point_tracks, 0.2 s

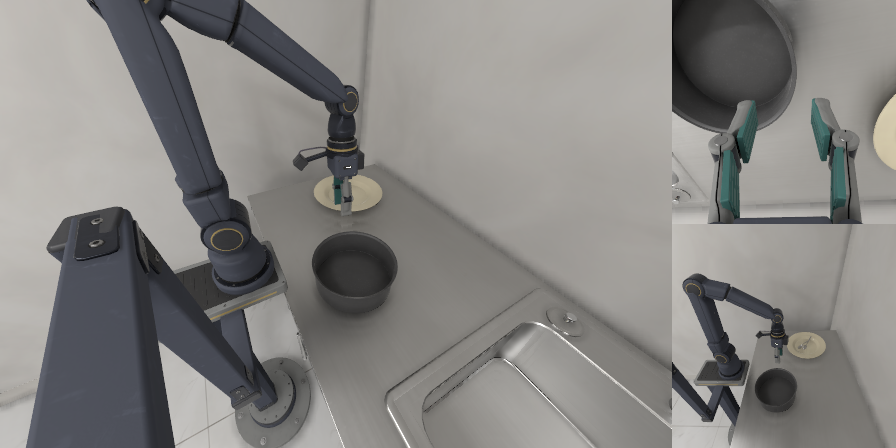R 16 -49 557, 2 81 59, -29 -56 77, 45. Camera 505, 0 -76 -65
0: (341.0, 155.8, 0.486)
1: (345.7, 210.0, 0.531)
2: (337.4, 197.1, 0.582)

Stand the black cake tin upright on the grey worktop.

done
